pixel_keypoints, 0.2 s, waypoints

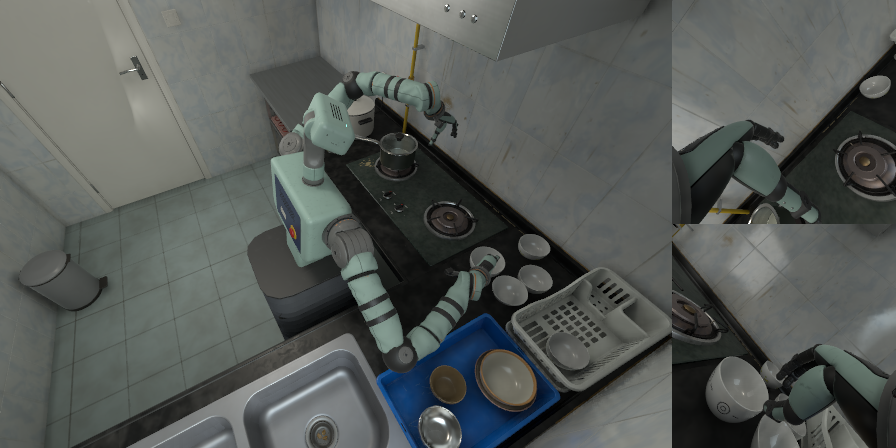R 512 145 1058, 43 28 86, 62 -79 -5, 29, tips 13 18 104, 18 60 105, 3 60 105. L 371 -295 1079, 5 64 77, -89 37 -25, 81, tips 13 10 103, 18 -89 104, 3 -90 105. Base. Camera 1061, -5 -64 -77

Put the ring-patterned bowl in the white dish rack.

R644556528640573527649553527t500499500i500500500m500500500 L613324500 B500500500
